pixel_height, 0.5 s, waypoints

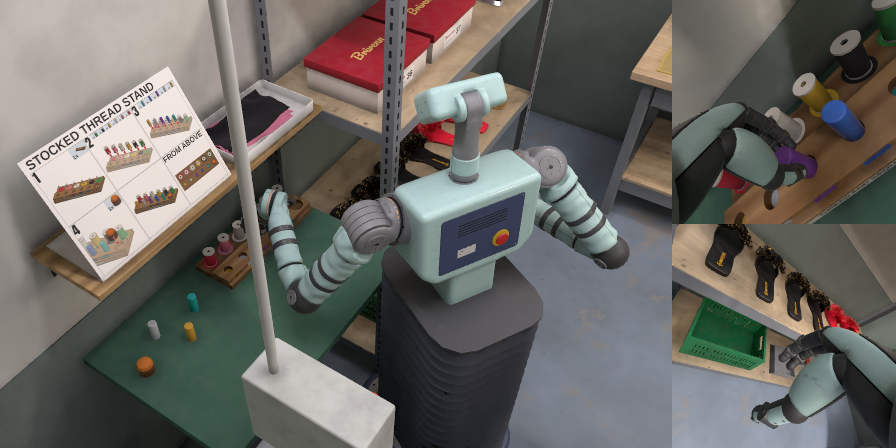R 452 1534 1512, 0 100 0, -44 0 90, 55, tips 13 5 105, 18 73 105, 3 73 106. L -274 1473 1442, 0 100 0, 85 0 -53, 18, tips 14 -23 105, 18 -53 105, 3 -55 106. Base. Camera 1544, -2 71 71, 100 2 0

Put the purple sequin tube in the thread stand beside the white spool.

R490226009500500500501t500500500i500501500m500500500 L255232070500500500517t499509500i500490500m500491500 B500500500
